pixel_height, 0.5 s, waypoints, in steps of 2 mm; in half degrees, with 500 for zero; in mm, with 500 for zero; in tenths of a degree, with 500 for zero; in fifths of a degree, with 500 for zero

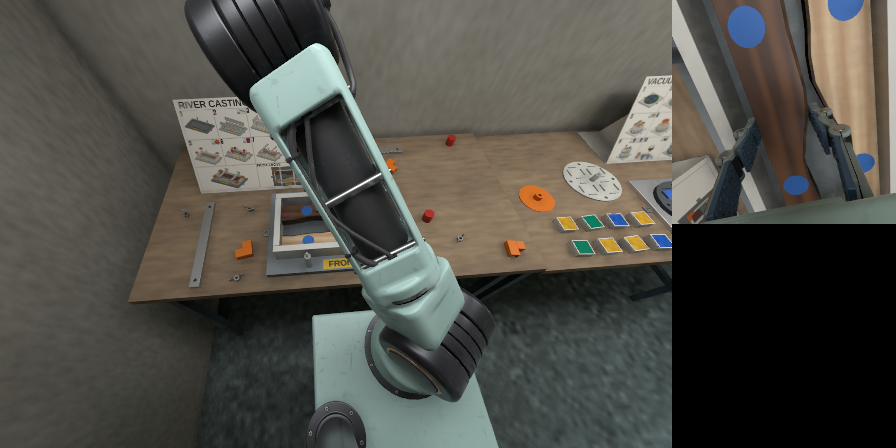R 4 648 455, 1 100 2, 9 2 -100, 61. Base. Head -5 58. Camera 1553, 0 85 53, 100 0 0

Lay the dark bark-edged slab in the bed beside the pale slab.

R336212445500500500491 B500500500
